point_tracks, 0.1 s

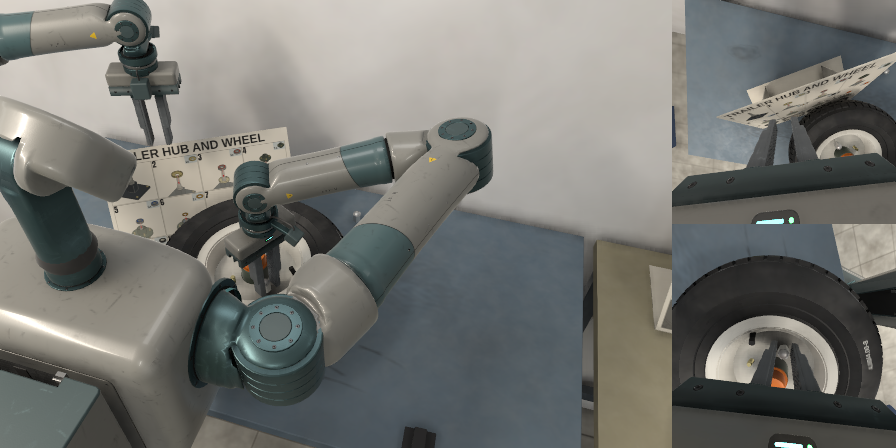R -136 119 1170, 0 70 72, -72 49 -48, 25. L -369 -181 1232, -1 69 72, 100 -4 5, 27. Base. Camera 1086, 1 -69 -72
0: (261.2, 242.2, 1.084)
1: (275.2, 276.9, 1.181)
2: (257.5, 289.2, 1.160)
10: (145.7, 87.0, 1.145)
11: (169.8, 135.9, 1.233)
12: (147.2, 136.6, 1.231)
base: (0.000, 0.000, 0.000)

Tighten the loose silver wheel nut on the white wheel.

0: (262.4, 240.4, 1.087)
1: (270.3, 272.4, 1.189)
2: (265.0, 290.0, 1.158)
10: (145.6, 86.8, 1.145)
11: (169.7, 135.8, 1.233)
12: (147.1, 136.5, 1.231)
